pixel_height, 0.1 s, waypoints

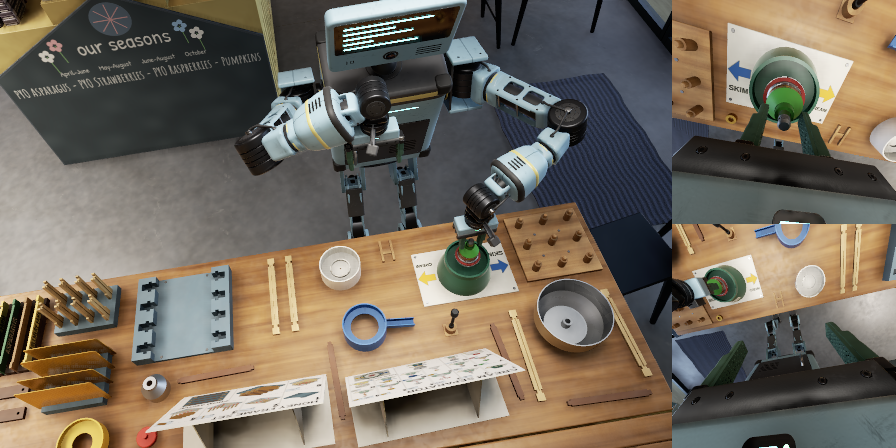R 16 978 845, 0 100 0, -99 0 -15, 110. L 286 1297 787, 0 100 0, -99 1 -16, 42. Base. Camera 1469, -7 83 56, 100 8 0

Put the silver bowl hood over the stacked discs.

R354166470500499500493 L475230217500501501500 B500500500
